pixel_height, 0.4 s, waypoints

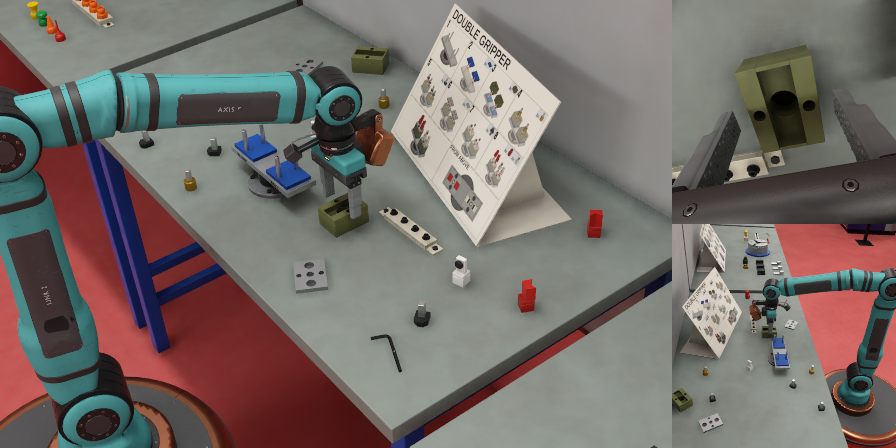R -76 1066 1430, 0 100 0, -57 0 82, 76. Base. Camera 1119, -5 62 79, 100 8 0

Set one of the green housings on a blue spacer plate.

R342209031 B500501500
